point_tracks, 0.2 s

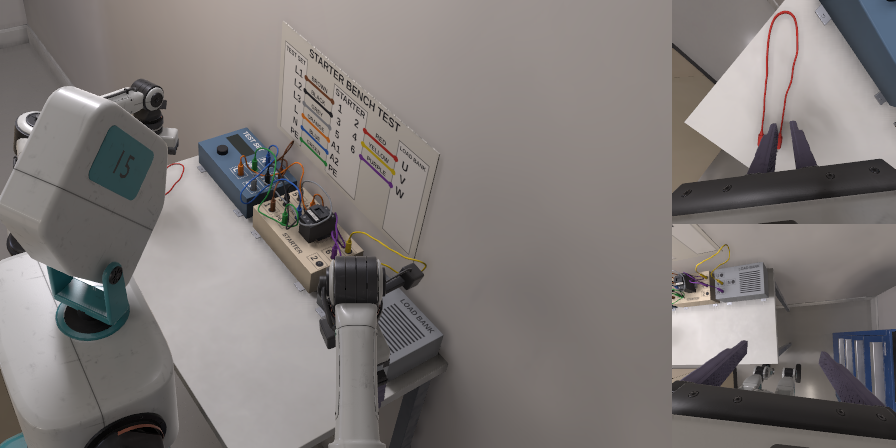R 26 206 1111, 1 53 85, 37 79 -49, 128. L -453 -87 1849, -9 80 60, 100 8 5, 22. Base. Camera 1309, 10 -73 -68
0: (353.6, 328.3, 1.009)
1: (334.4, 319.0, 1.148)
2: (372.4, 406.5, 1.075)
10: (149.0, 146.3, 1.778)
11: (160.3, 188.6, 1.850)
12: (143.2, 187.3, 1.848)
base: (0.000, 0.000, 0.000)

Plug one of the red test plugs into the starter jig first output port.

0: (353.8, 328.3, 1.010)
1: (334.6, 319.1, 1.148)
2: (372.6, 406.5, 1.075)
10: (142.8, 147.1, 1.783)
11: (153.6, 191.2, 1.848)
12: (136.5, 189.9, 1.846)
